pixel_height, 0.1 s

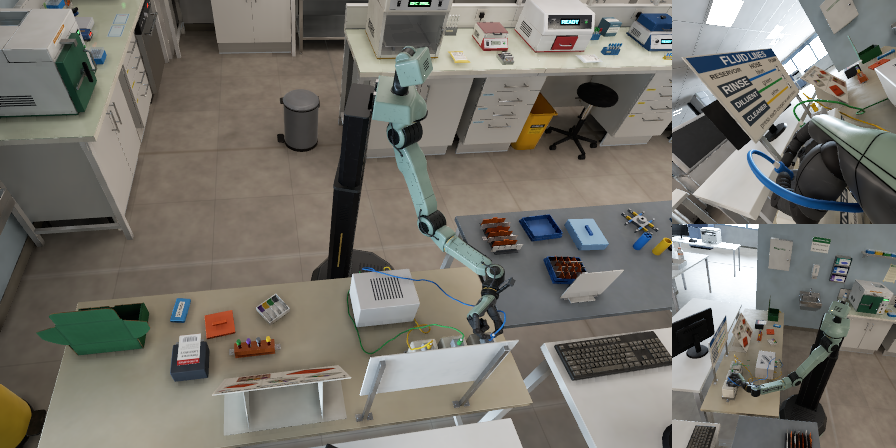R 643 1393 701, 24 30 -92, -96 -4 -27, 1, tips 22 41 128, 26 69 131, 8 54 76, -13 52 67. Base. Camera 1571, 5 75 66, 100 -6 0

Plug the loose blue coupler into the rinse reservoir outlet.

R489339171498500504499t502519490i502482488m500500500r500500500 B500500500
